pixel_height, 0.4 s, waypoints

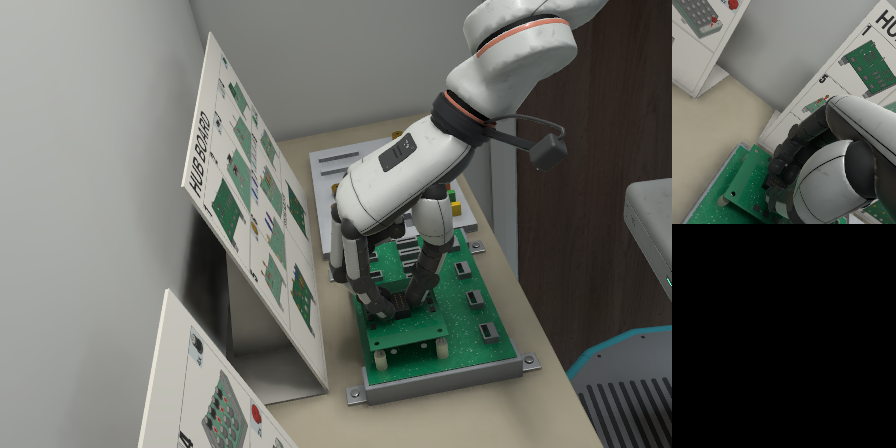R -14 485 551, -5 100 0, -99 -5 -14, 13, tips 22 48 176, 33 83 178, 9 82 178, -14 61 79, -31 59 72. Camera 561, -10 57 82, 99 17 0

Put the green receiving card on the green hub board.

R397295073501501502487t501513497i499494498m500493497r500500500l501500500
